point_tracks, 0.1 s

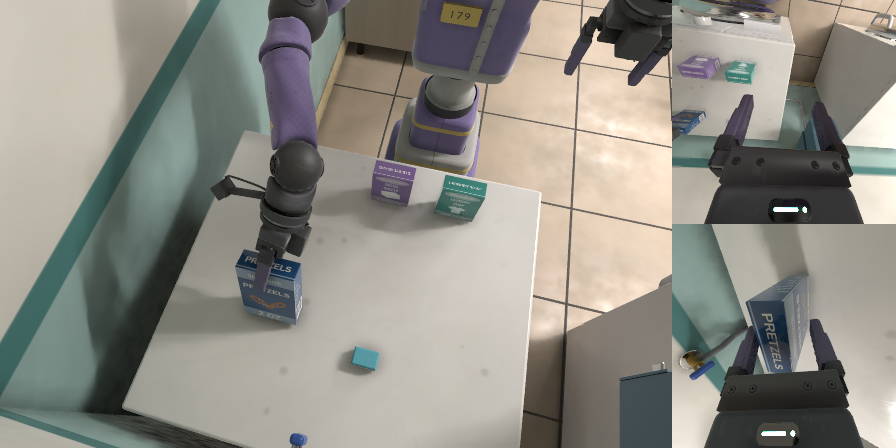R -100 66 651, -28 78 55, 24 -50 83, 57. L 344 -198 560, 3 43 90, 96 22 -14, 68. Camera 724, -3 -43 -90
0: (286.1, 202.4, 0.585)
1: (258.2, 283.5, 0.619)
2: (277.1, 253.1, 0.683)
10: (663.6, -18.5, 0.452)
11: (639.7, 74.3, 0.554)
12: (567.5, 62.3, 0.566)

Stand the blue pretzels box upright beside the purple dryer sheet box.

0: (286.7, 204.6, 0.589)
1: (263.5, 278.8, 0.639)
2: (278.7, 251.3, 0.689)
10: (663.4, -17.7, 0.452)
11: (639.5, 75.0, 0.554)
12: (567.3, 63.0, 0.566)
